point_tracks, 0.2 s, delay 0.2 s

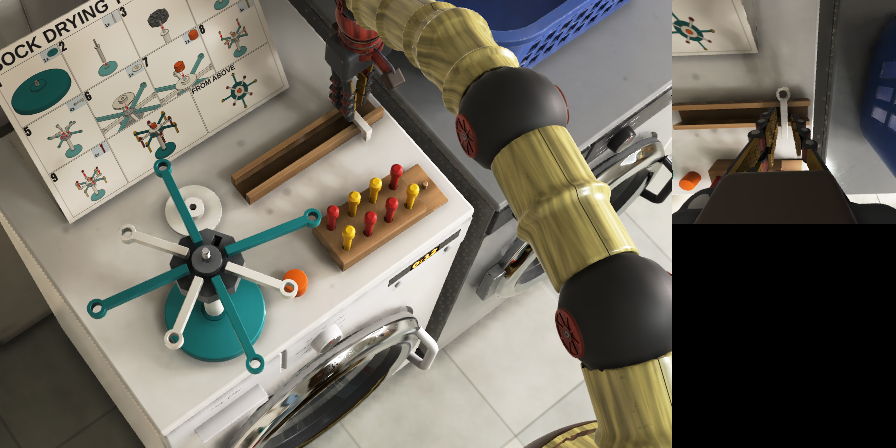R 26 -196 1652, -5 41 91, 78 -55 29, 22. Base. Camera 1496, 5 -41 -91
0: (356.8, 56.1, 1.542)
1: (341.1, 105.2, 1.646)
2: (361.9, 91.5, 1.658)
base: (0.000, 0.000, 0.000)

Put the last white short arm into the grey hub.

0: (355.9, 62.5, 1.560)
1: (340.6, 111.3, 1.663)
2: (361.1, 97.8, 1.675)
